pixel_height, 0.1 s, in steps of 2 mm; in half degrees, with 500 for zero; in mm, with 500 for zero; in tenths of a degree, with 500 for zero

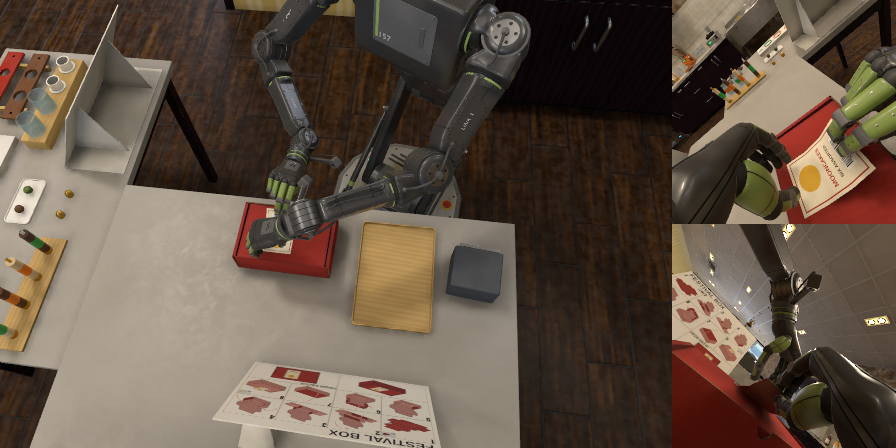R -182 1125 582, -33 45 -83, -3 -88 -47, 0, tips 16 43 122, 23 55 124, 6 56 124, -10 43 56, -22 42 51. L -201 1119 493, 0 100 0, 99 0 -14, 31, tips 14 -24 124, 21 -70 125, 4 -70 125, -12 -70 122, -28 -73 109. Base. Camera 2011, -3 90 43, 100 4 0

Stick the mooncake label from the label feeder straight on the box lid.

R280210443500500500501t501505498i500498499m500498499r500500500l501499501 L271241446500500500501t500500500i500500500m500500500l500500500 B500500500
